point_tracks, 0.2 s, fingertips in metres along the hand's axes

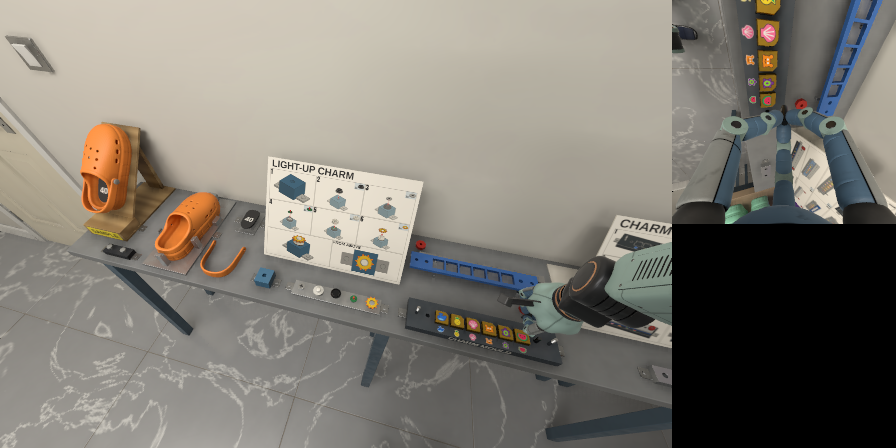R 421 197 608, 16 42 89, 62 -74 24, 5, tips 0 -10 146, 10 6 146, -9 5 146. Base. Camera 730, 0 -65 -76
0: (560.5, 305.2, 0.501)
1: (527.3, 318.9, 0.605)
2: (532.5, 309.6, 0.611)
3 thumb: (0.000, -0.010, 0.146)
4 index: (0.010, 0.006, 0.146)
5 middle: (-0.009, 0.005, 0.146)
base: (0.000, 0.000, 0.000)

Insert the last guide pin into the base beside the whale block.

0: (526.6, 297.3, 0.513)
1: (497.4, 311.0, 0.618)
2: (501.2, 303.3, 0.624)
3 thumb: (0.000, 0.000, 0.141)
4 index: (-0.004, -0.002, 0.138)
5 middle: (0.005, -0.003, 0.138)
